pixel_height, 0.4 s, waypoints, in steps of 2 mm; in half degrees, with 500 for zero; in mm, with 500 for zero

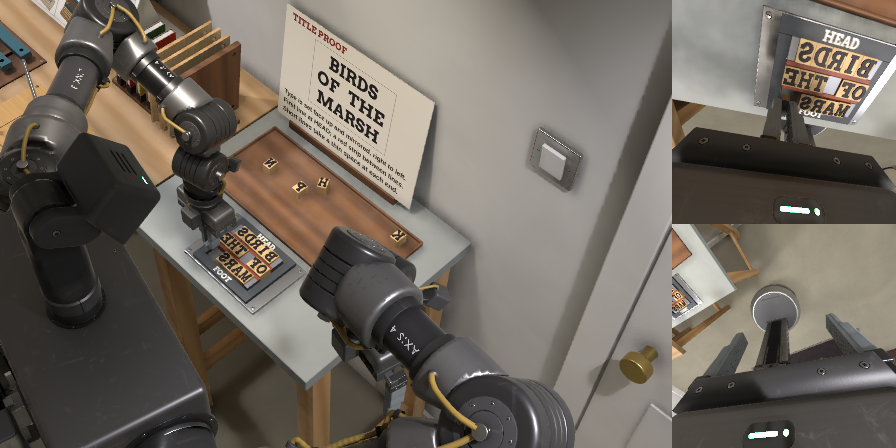R 54 1088 613, 0 100 0, 51 0 -86, 110. L -214 1438 1085, 0 100 0, 69 0 -72, 9. Camera 2347, 1 79 62, 100 -1 0

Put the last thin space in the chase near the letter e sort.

R365368630 L210239452500500500491
